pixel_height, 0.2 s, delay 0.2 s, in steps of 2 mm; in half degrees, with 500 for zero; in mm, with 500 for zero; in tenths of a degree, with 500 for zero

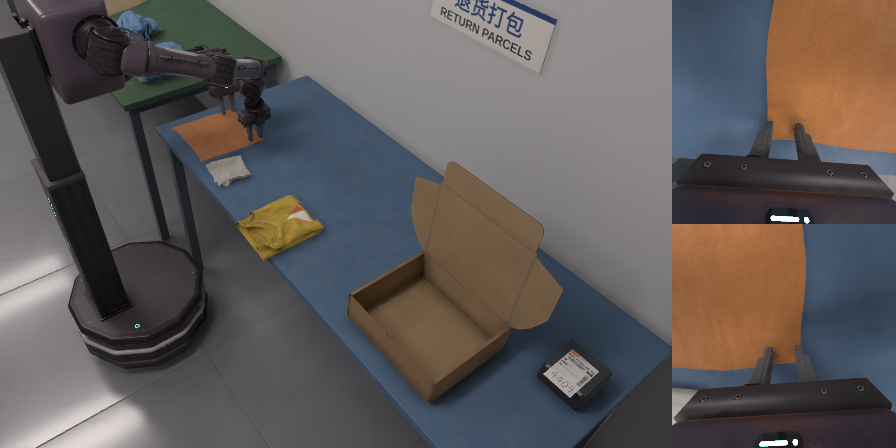R -255 1226 1705, -5 100 5, 79 0 61, 30. L -378 1228 1874, 4 100 -6, -79 0 -62, 30. Base. Camera 2042, 2 70 71, 100 -4 0

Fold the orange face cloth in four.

R254136406 L227111404
